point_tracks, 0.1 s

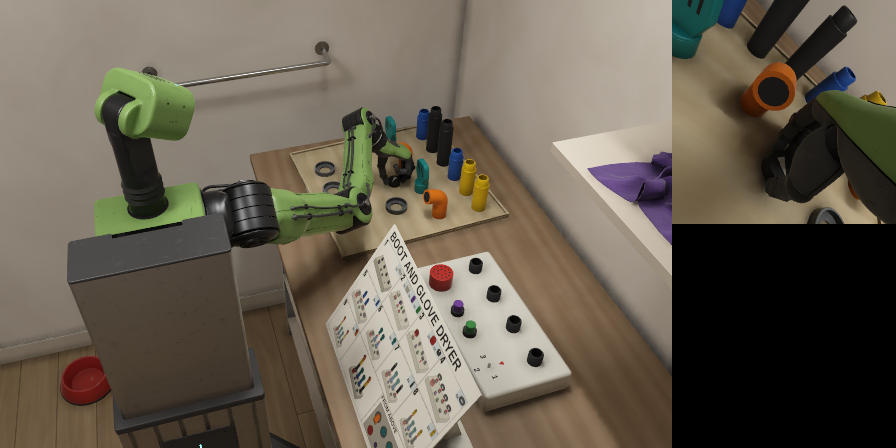R 161 -125 1873, 6 82 57, 94 -23 24, 29, tips 15 22 125, 24 66 126, 6 67 126, -10 40 67. Base. Camera 1187, -2 -75 -67
0: (393.7, 138.2, 1.804)
1: (385.6, 179.1, 1.867)
2: (402.3, 175.2, 1.879)
3: (0.015, 0.022, 0.125)
4: (0.024, 0.066, 0.126)
5: (0.006, 0.067, 0.126)
6: (-0.010, 0.040, 0.067)
base: (0.000, 0.000, 0.000)

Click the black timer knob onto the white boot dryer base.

0: (394.5, 128.9, 1.786)
1: (389.0, 169.9, 1.851)
2: (400.3, 167.3, 1.858)
3: (0.016, 0.034, 0.122)
4: (0.023, 0.061, 0.124)
5: (0.006, 0.062, 0.124)
6: (-0.010, 0.040, 0.064)
